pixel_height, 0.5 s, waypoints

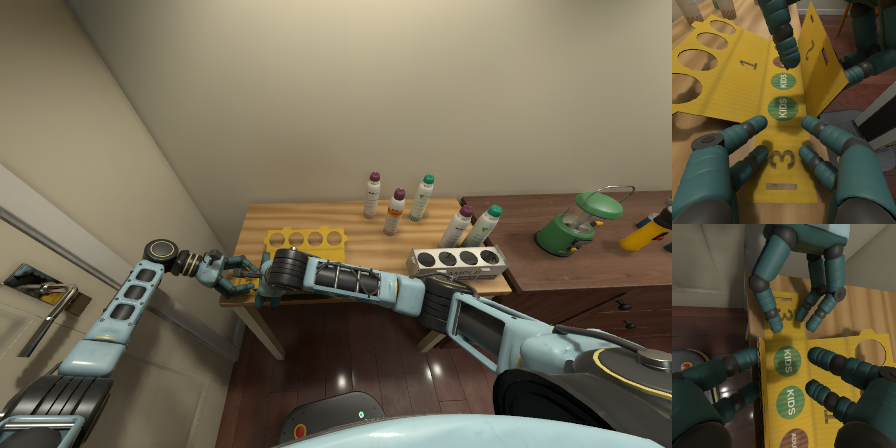R -189 558 290, -45 83 32, 3 -34 94, 40, tips 19 -28 112, 19 28 113, -19 29 113, -19 -28 113. L -251 588 313, 81 58 3, 4 0 -100, 33, tips 19 25 131, 19 -25 131, -19 -25 131, -19 24 131. Base. Head -12 48. Camera 618, 0 74 67, 100 0 0

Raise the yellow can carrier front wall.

R267271053482496504500t500500500i500501500m500500500r500499500 L249281019500500501501t500500500i500499500m500499501r500502501 B500500500
